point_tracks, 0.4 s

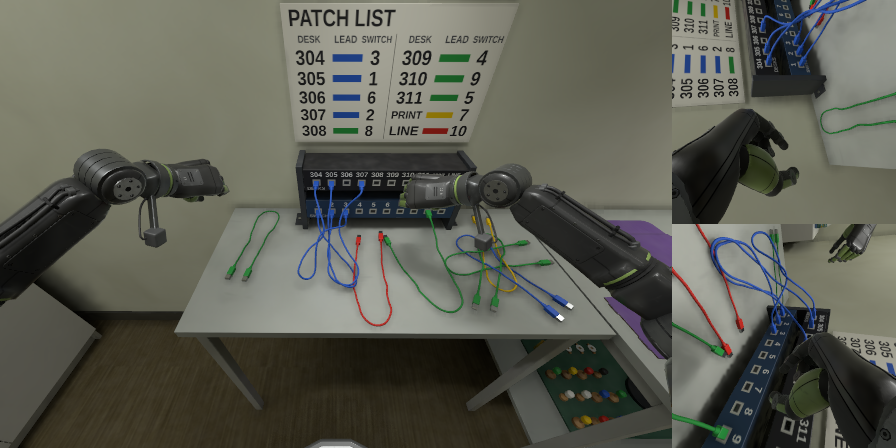R 195 -52 634, 4 2 100, -100 -3 4, 16, tips 15 25 124, 15 69 125, 6 44 74, -10 40 66, -22 40 58. L -298 -67 593, -32 11 94, -89 31 -34, 15, tips 15 -26 124, 15 -68 125, 7 -43 74, -10 -40 66, -22 -39 59. Base. Head 0 42. Camera 1350, 0 -75 -67
0: (427.9, 196.7, 0.514)
1: (419.4, 202.6, 0.634)
2: (405.1, 202.2, 0.635)
3: (0.015, 0.025, 0.124)
4: (0.015, 0.069, 0.125)
5: (0.006, 0.044, 0.074)
6: (-0.010, 0.040, 0.066)
7: (-0.022, 0.040, 0.058)
10: (199.3, 181.1, 0.480)
11: (201.0, 196.5, 0.587)
12: (216.8, 192.5, 0.598)
13: (0.015, -0.026, 0.124)
14: (0.015, -0.068, 0.125)
15: (0.007, -0.043, 0.074)
16: (-0.010, -0.040, 0.066)
17: (-0.022, -0.039, 0.059)
base: (0.000, 0.000, 0.000)
head: (0.000, 0.726)

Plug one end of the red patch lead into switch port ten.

0: (395.6, 191.6, 0.509)
1: (394.7, 200.6, 0.627)
2: (380.4, 199.8, 0.630)
3: (0.015, 0.026, 0.124)
4: (0.015, 0.068, 0.125)
6: (-0.010, 0.040, 0.065)
7: (-0.021, 0.039, 0.059)
10: (198.9, 181.1, 0.479)
11: (200.8, 196.5, 0.586)
12: (216.5, 192.5, 0.598)
13: (0.015, -0.025, 0.124)
15: (0.007, -0.044, 0.073)
17: (-0.021, -0.039, 0.058)
